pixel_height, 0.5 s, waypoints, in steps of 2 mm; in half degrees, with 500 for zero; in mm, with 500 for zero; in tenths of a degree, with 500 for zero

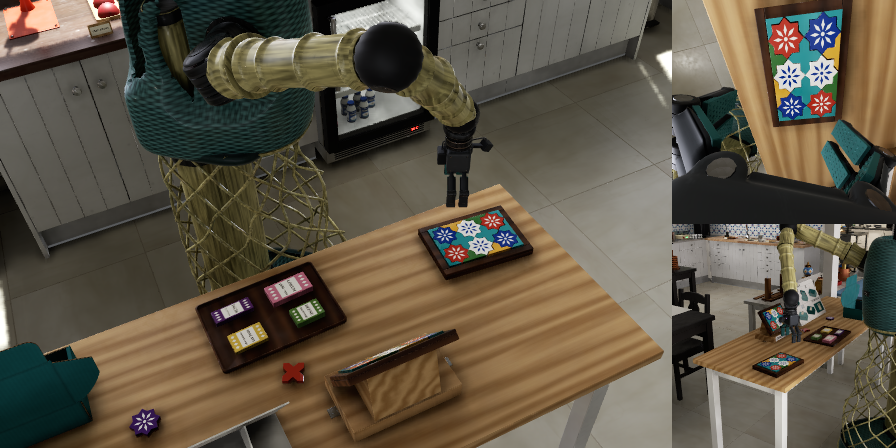R 231 1187 1317, 1 100 0, -7 0 -100, 112. Base. Camera 2134, -4 70 71, 100 6 0

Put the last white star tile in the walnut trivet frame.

R453187477500499501501 B500500500
